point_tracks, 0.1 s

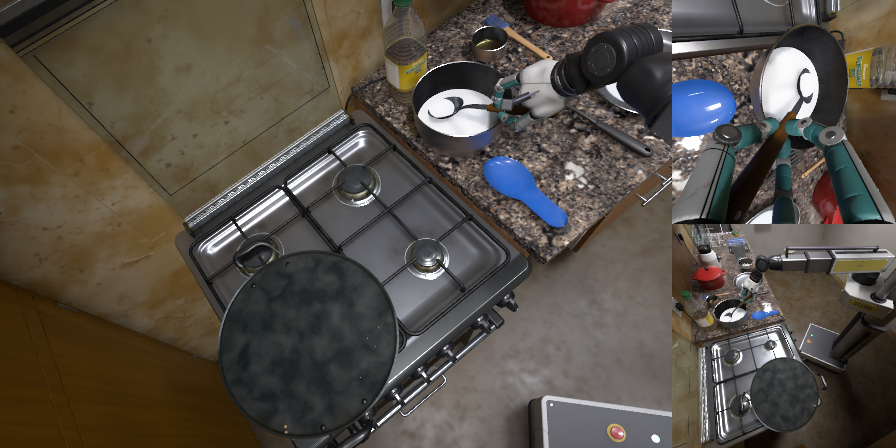R 320 -223 814, -26 2 97, 10 -99 5, 12, tips 0 -15 146, 9 5 146, -15 7 146. Camera 809, -17 -45 -88
0: (550.3, 84.8, 0.698)
1: (502.7, 114.2, 0.813)
2: (504.0, 97.9, 0.815)
3: (0.000, -0.015, 0.146)
4: (0.009, 0.005, 0.146)
5: (-0.015, 0.007, 0.146)

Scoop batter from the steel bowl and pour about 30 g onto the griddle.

0: (542.4, 82.7, 0.707)
1: (499.1, 111.6, 0.823)
2: (499.6, 101.6, 0.825)
3: (-0.001, -0.003, 0.140)
4: (0.004, 0.001, 0.144)
5: (-0.001, -0.004, 0.137)
